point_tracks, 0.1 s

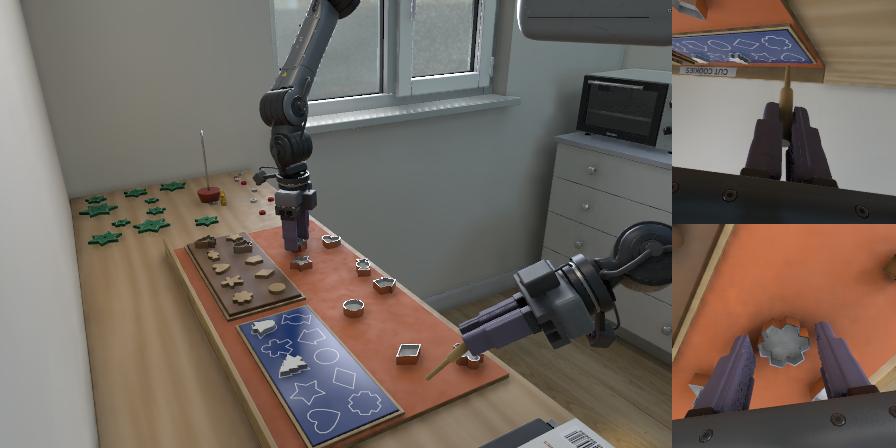R -86 34 1131, 3 92 39, 32 -38 87, 53. L 165 135 613, -85 47 23, -4 38 -92, 11. Base. Camera 499, -3 -92 -39
0: (292.7, 186.8, 1.085)
1: (289.3, 245.2, 1.099)
2: (302.2, 232.0, 1.163)
10: (569.5, 291.9, 0.585)
11: (476.0, 343.7, 0.598)
12: (470.7, 328.5, 0.627)
base: (0.000, 0.000, 0.000)

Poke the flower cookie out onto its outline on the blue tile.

0: (292.9, 188.7, 1.086)
1: (289.4, 247.1, 1.101)
2: (302.4, 233.7, 1.164)
10: (569.5, 291.9, 0.585)
11: (475.0, 340.8, 0.604)
12: (471.5, 331.0, 0.622)
